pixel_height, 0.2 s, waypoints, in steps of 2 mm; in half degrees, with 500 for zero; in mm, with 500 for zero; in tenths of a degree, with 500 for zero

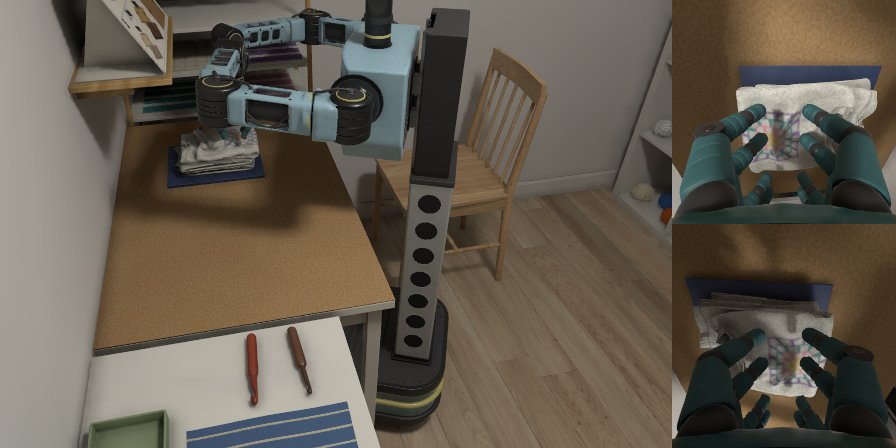R -309 732 1501, -7 100 -3, 96 8 26, 37, tips 18 -27 131, 19 27 131, -19 26 131, -19 -26 131. L -283 733 1396, -7 100 -1, -97 -7 -21, 37, tips 19 27 131, 19 -27 131, -19 -27 131, -19 26 131. Base. Camera 1640, 0 60 80, 100 0 0

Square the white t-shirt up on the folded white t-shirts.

R218114454500500502501t500500500i500500500m500500500r500500500 L221131454500500502502t500501500i500500500m500500500r500500500
